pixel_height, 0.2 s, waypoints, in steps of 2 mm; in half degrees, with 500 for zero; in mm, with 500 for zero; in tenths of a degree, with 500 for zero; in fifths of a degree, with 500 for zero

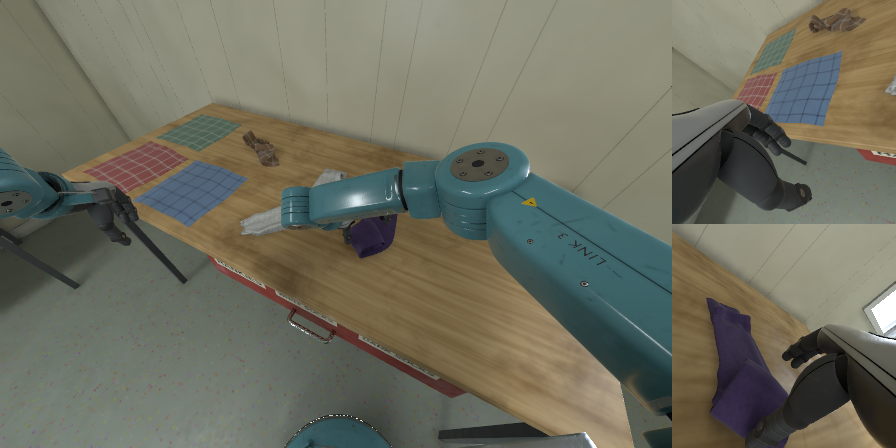R 74 458 395, 29 95 14, 86 -33 40, 92, tips 15 -7 125, 21 100 126, 4 100 125. L -415 362 316, 0 100 0, 38 -1 -92, 50, tips 15 -14 124, 21 -79 125, 4 -79 125. Base. Head -5 48. Camera 1314, 0 74 67, 100 0 0

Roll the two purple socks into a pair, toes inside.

R362230425498500503492t501506500i500495500m500495500 L126226476500500500501t500500500i500500500m500500500 B500500500
